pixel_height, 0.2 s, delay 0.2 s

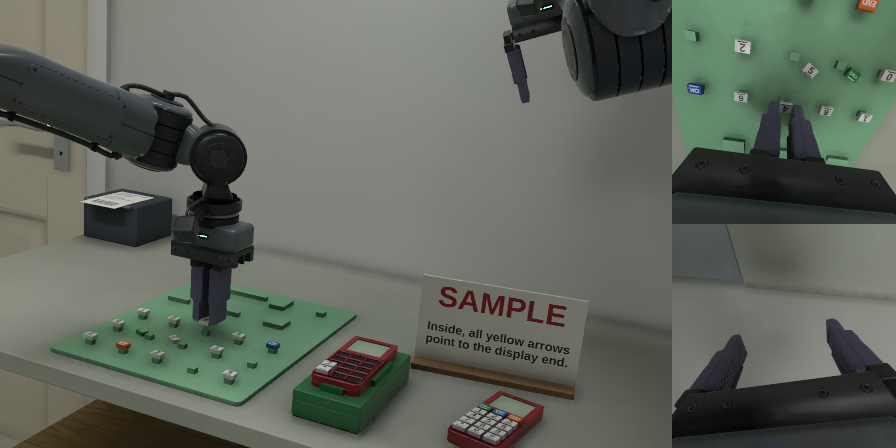R 308 42 1063, 39 91 15, -90 34 28, 94. L -136 369 971, 0 100 0, -91 0 41, 14. Base. Camera 406, 2 24 97, 100 -8 0

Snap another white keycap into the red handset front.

R563081364 L238304063500500500494 B500500500
